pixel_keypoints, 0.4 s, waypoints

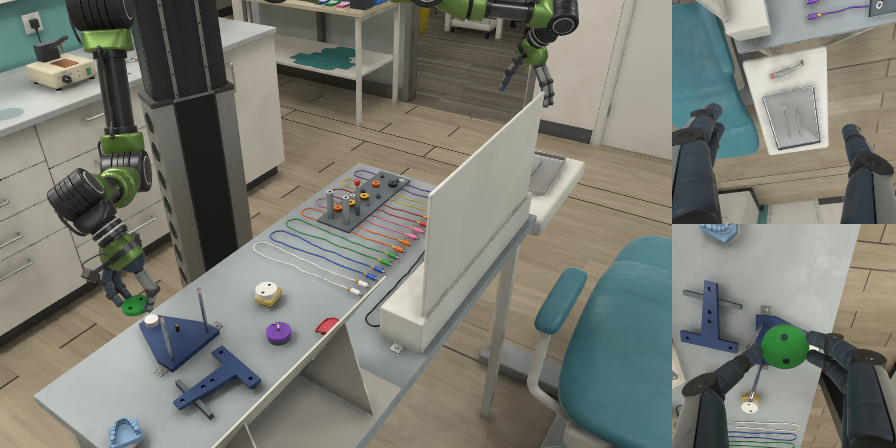R -392 150 1146, 3 84 55, -90 -21 37, 47, tips 0 -32 145, 12 32 147, -12 32 146. L 523 -361 1625, 2 83 56, -63 -42 65, 126, tips 0 75 145, 12 -74 147, -12 -74 147. Base. Camera 909, -3 -83 -55

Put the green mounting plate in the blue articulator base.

R314546565335621563318608561t500512498i500489498m500489498 B500500500
